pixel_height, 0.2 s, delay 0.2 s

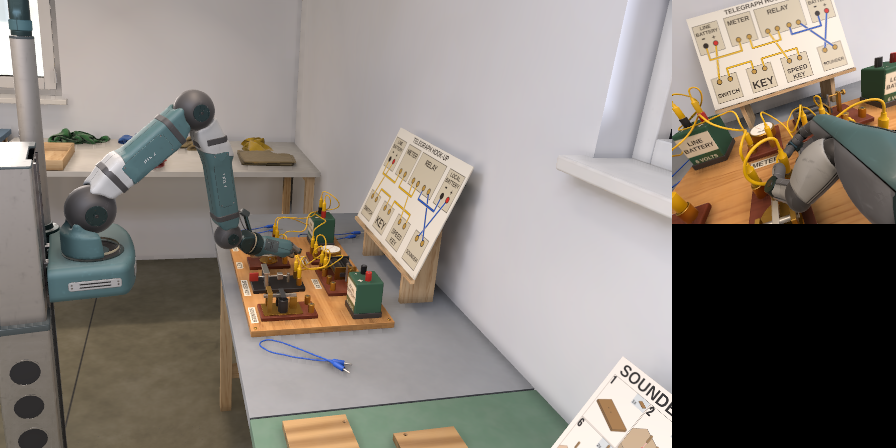R -100 691 1684, 20 54 82, 97 -1 -24, 7, tips 21 32 105, 18 62 108, 6 45 64. Base. Camera 755, 2 33 94, 100 -7 0

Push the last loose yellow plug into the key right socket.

R286250066504501499500t498500501i500500500m500499510 B500500500
